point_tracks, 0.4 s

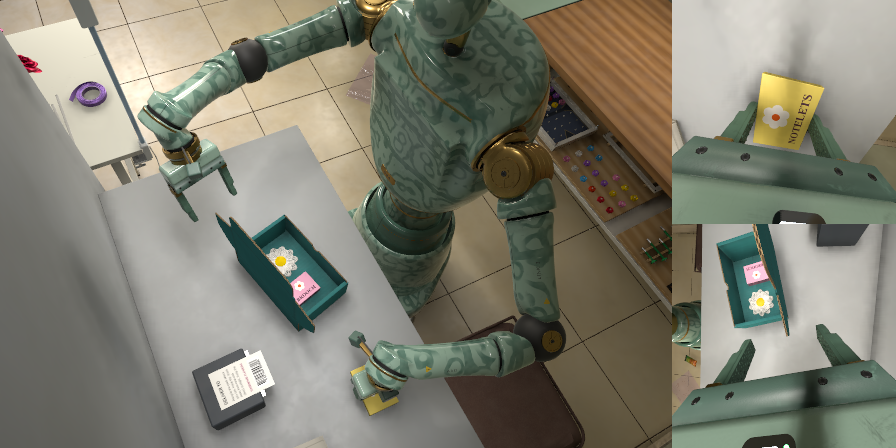R -256 -46 1019, 24 70 67, -74 57 -34, 86. L 84 353 1071, -7 47 88, 91 -33 25, 70. Base. Camera 1117, 8 -46 -88
0: (185.9, 154.9, 0.938)
1: (232.2, 187.0, 1.037)
2: (189.7, 215.6, 1.001)
10: (381.8, 373.6, 0.965)
11: (391.5, 376.3, 1.082)
12: (354.8, 393.5, 1.060)
base: (0.000, 0.000, 0.000)

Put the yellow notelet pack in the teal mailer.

0: (185.9, 154.9, 0.938)
1: (232.2, 186.9, 1.037)
2: (189.7, 215.6, 1.001)
10: (382.3, 368.3, 0.946)
11: (391.2, 372.0, 1.062)
12: (355.8, 388.5, 1.041)
